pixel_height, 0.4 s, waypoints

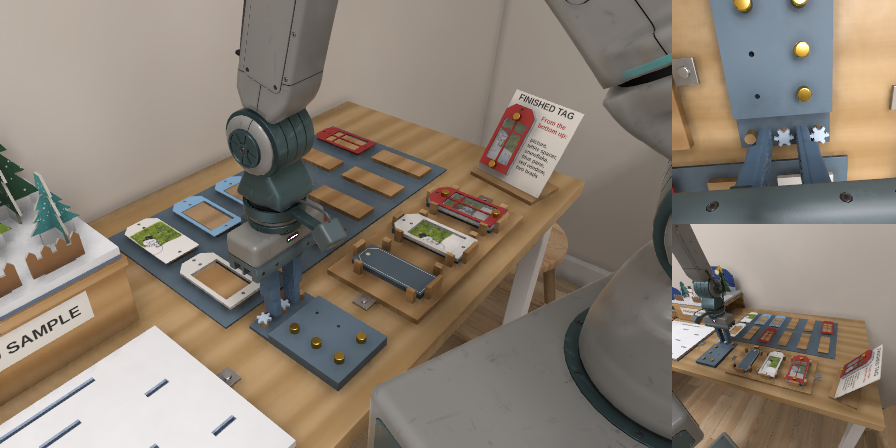R -64 472 504, 0 100 0, -65 0 -76, 22. Base. Camera 496, 0 58 82, 100 -1 0

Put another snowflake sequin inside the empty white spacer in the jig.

R281297025501500500493 B500500500
